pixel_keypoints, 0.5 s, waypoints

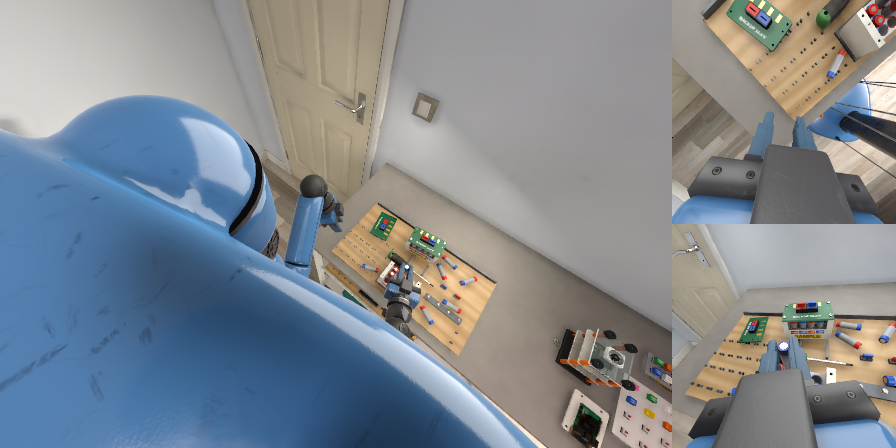R 233 150 744, 35 -60 72, 93 33 -18, 17. L 8 3 817, 32 47 82, -6 88 -48, 30. Base. Camera 874, 0 -48 -88

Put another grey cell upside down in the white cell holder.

R561613534563568528569571532 L490474500 B500500500
